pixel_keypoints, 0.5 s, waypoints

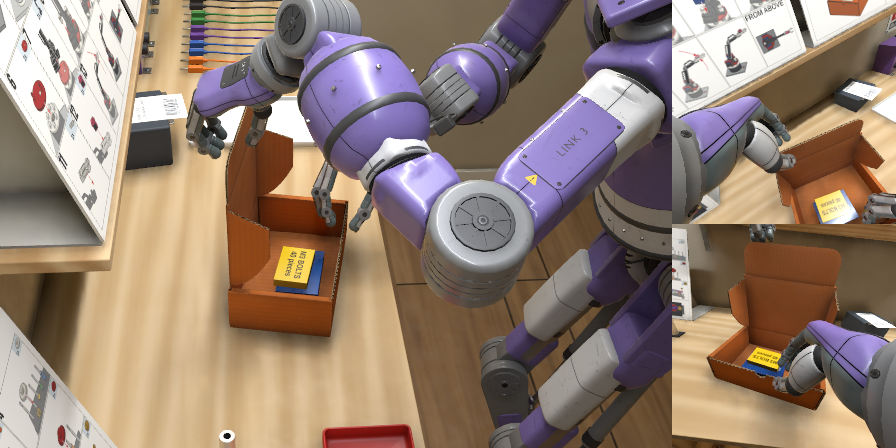R 10 -7 1341, -20 97 16, -98 -20 -2, 18, tips 15 30 124, 21 63 125, 4 63 126, -12 64 122. L -122 -107 1165, -1 60 80, 99 9 -6, 23, tips 15 -28 125, 21 -65 126, 4 -66 125, -13 -66 121. Base. Camera 909, 4 -78 -62

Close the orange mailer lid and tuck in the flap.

R523389512516517512495509512t500503500i500498500m500497499r500494500 L392287514413394513387390512t500495500i500505499m500502500r500504500 B500500500
